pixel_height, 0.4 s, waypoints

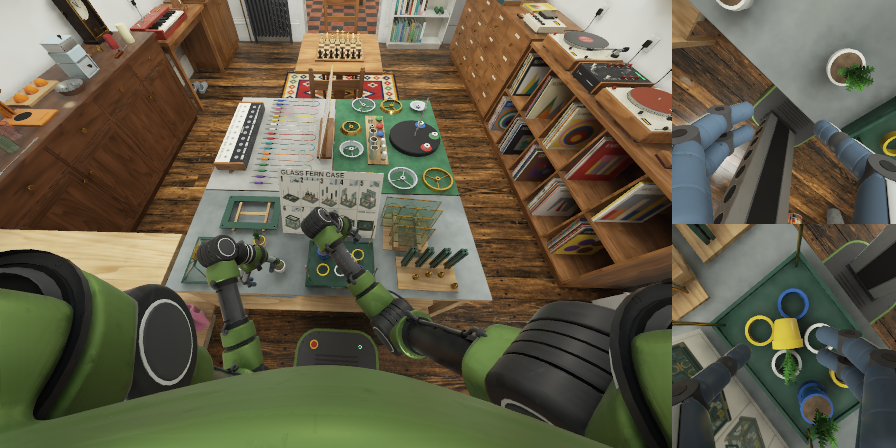R 52 773 347, 30 93 -21, -58 0 -82, 60, tips 0 -39 145, 12 37 147, -12 38 146. L -261 771 245, -3 99 -15, 79 12 61, 55, tips 0 37 145, 12 -36 146, -12 -35 146. Base. Camera 916, 0 86 51, 100 0 0

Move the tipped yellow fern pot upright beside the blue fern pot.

R347257057501499502501t500500500i500500500m500500500 L261274144500500500501t500500500i500500500m500500500 B500500500
